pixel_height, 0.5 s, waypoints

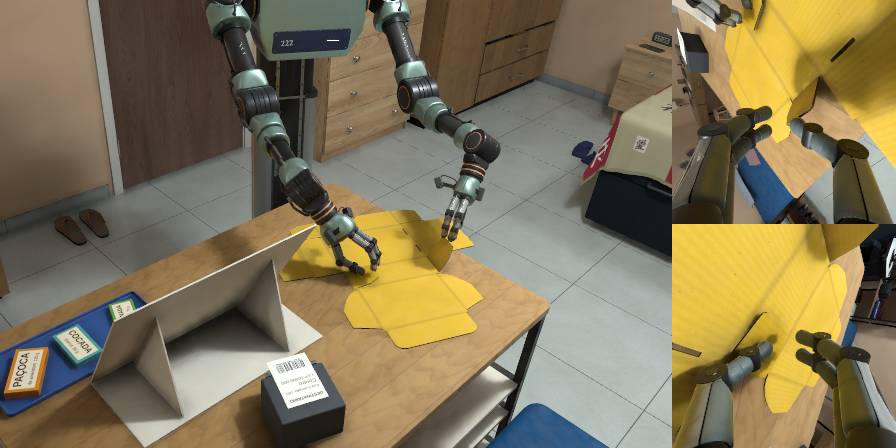R 136 919 1205, 66 70 -26, 66 -71 -24, 25, tips 0 -21 145, 12 21 147, -12 21 147. L 340 873 1288, -30 71 -63, 33 70 64, 19, tips 0 15 143, 12 -21 147, -12 -21 147. Base. Camera 955, 4 56 83, 100 -7 0

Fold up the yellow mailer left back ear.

R365269022502500500522t500478504i500500500m500500500 L425243068500500502507t500507503i500500500m500500500 B500500500
